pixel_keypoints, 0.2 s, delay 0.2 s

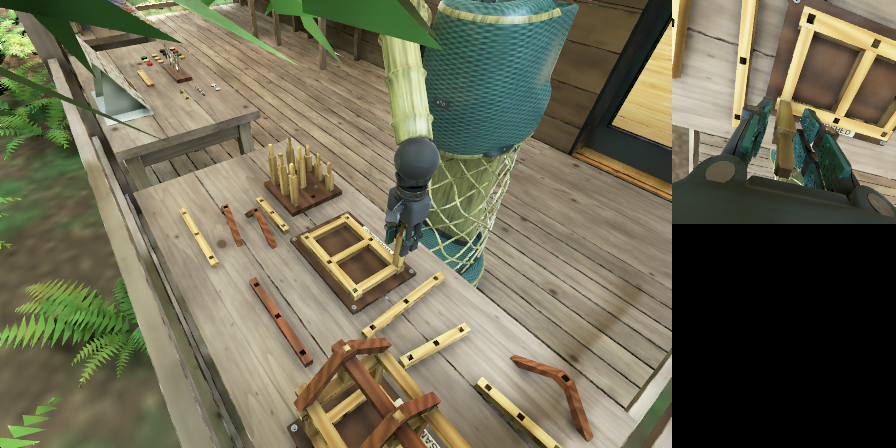R 159 40 859, 0 73 69, -58 -56 59, 38. Base. Camera 743, 0 -72 -69

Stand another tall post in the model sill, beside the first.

R572457483574526484557505485 B500500500
